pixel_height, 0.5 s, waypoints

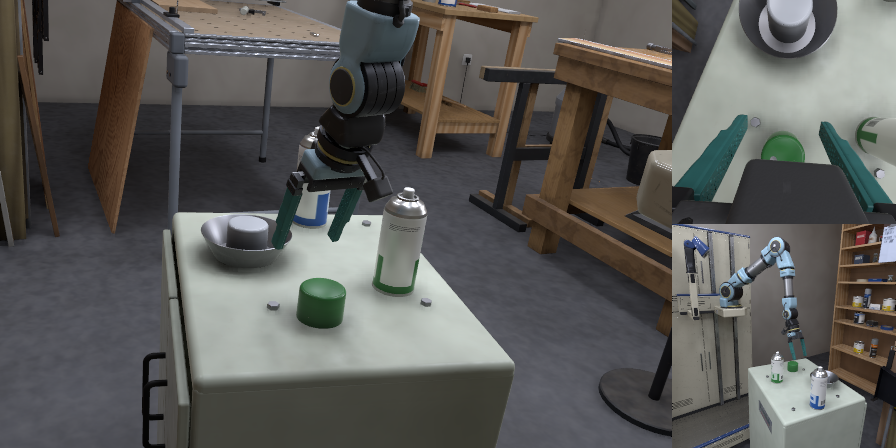R 6 374 879, -20 93 30, 84 1 54, 79. Camera 478, 4 37 93, 99 -12 0

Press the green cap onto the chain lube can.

R330266084500501500500
